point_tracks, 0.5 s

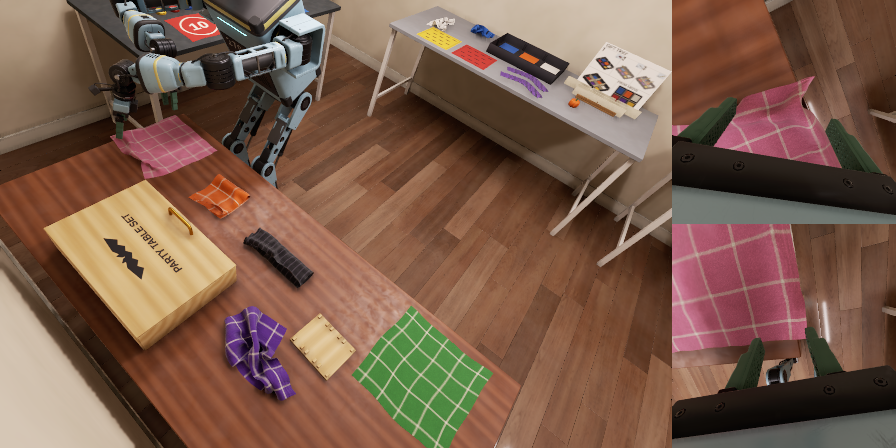R -668 -482 1452, -16 77 62, -78 -48 39, 50. L -782 -357 1316, -41 67 62, -24 -73 64, 108. Base. Camera 1005, 19 -62 -76
0: (165.3, 72.6, 1.378)
1: (174.4, 106.3, 1.438)
2: (163.9, 100.2, 1.465)
10: (122.2, 95.8, 1.242)
11: (123.0, 115.5, 1.357)
12: (118.2, 135.1, 1.275)
base: (0.000, 0.000, 0.000)

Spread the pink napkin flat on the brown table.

0: (172.5, 74.4, 1.361)
1: (179.4, 107.8, 1.430)
2: (168.7, 99.6, 1.452)
10: (123.1, 95.2, 1.234)
11: (119.5, 116.2, 1.339)
12: (126.5, 135.8, 1.274)
